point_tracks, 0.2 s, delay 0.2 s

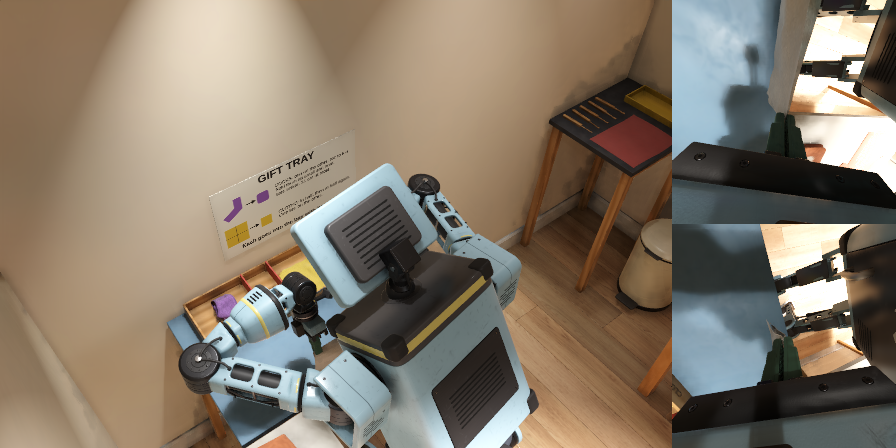R 129 245 1780, 21 84 50, 52 34 -78, 3. L -52 338 1702, 21 84 51, 52 35 -78, 2. Base. Camera 1623, -3 -68 -73
0: (372.8, 275.5, 1.720)
1: (378.0, 307.4, 1.789)
2: (382.6, 311.0, 1.772)
10: (305.8, 313.7, 1.641)
11: (318.0, 349.5, 1.694)
12: (314.0, 345.4, 1.711)
base: (0.000, 0.000, 0.000)

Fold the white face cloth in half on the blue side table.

0: (367.6, 278.9, 1.761)
1: (371.4, 308.8, 1.835)
2: (376.6, 313.1, 1.816)
10: (302.6, 315.9, 1.682)
11: (313.7, 350.2, 1.738)
12: (309.3, 345.5, 1.757)
